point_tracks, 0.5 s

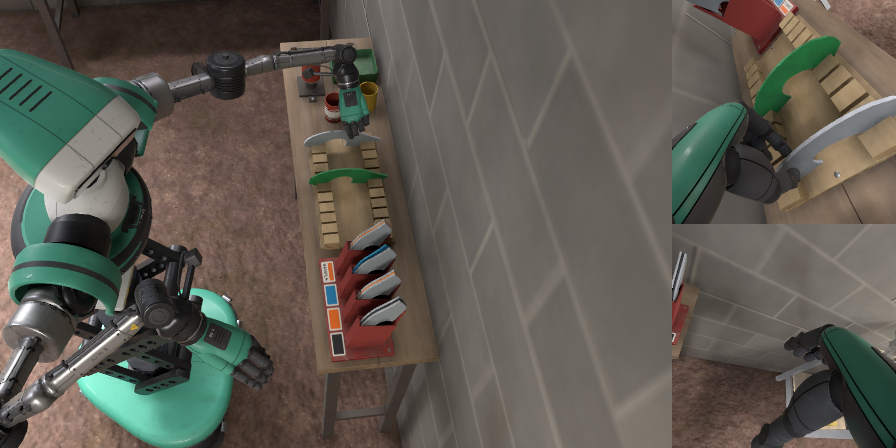R -175 233 1181, -4 52 85, 97 24 -11, 96, tips 15 -12 123, 21 106 124, 4 106 125, -13 107 122, -28 104 102. L 41 -261 1901, 11 49 86, -14 -85 50, 5, tips 15 -32 124, 16 -62 126, 7 -43 74, -10 -40 66, -21 -39 59. Base. Camera 2384, 4 -52 -85
0: (227.7, 330.0, 1.079)
1: (203.3, 347.8, 1.187)
2: (266.3, 365.1, 1.175)
3: (0.015, -0.012, 0.123)
4: (0.021, 0.106, 0.124)
5: (0.004, 0.106, 0.125)
6: (-0.013, 0.107, 0.122)
7: (-0.028, 0.104, 0.102)
10: (345.4, 102.7, 1.798)
11: (349.0, 126.7, 1.908)
12: (350.3, 133.7, 1.895)
13: (0.015, -0.032, 0.124)
14: (0.016, -0.062, 0.126)
15: (0.007, -0.043, 0.074)
16: (-0.010, -0.040, 0.066)
17: (-0.021, -0.039, 0.059)
base: (0.000, 0.000, 0.000)

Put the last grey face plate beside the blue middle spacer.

10: (345.4, 102.6, 1.798)
11: (349.1, 127.4, 1.906)
12: (350.2, 132.9, 1.896)
13: (0.015, -0.039, 0.124)
14: (0.017, -0.052, 0.125)
